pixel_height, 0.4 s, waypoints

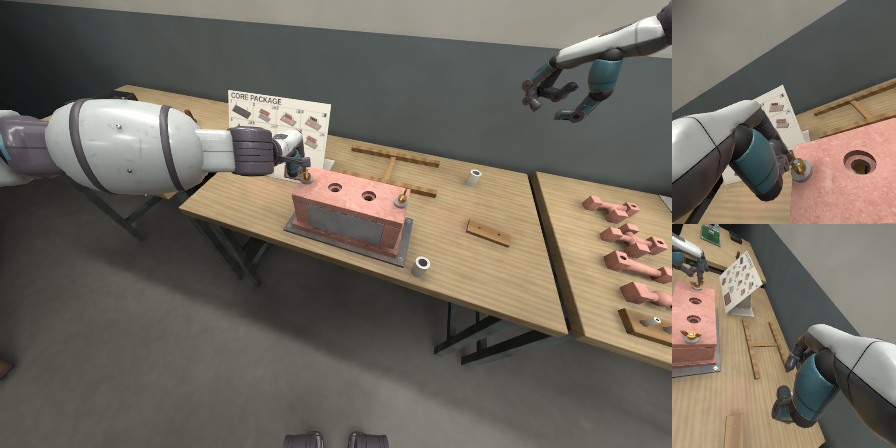R 457 230 493, 1 100 0, -50 0 87, 16, tips 24 32 133, 26 84 135, 9 54 93. L -105 416 553, 13 94 31, -6 32 -94, 0, tips 30 -53 100, 26 -58 153, 8 -55 93. Base. Head 0 51. Camera 615, 0 78 63, 100 0 0

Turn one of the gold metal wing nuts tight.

R545114384500500500500t500500500m500500499 L311172198500500500500t500499500i499497501m500500500 B500500500
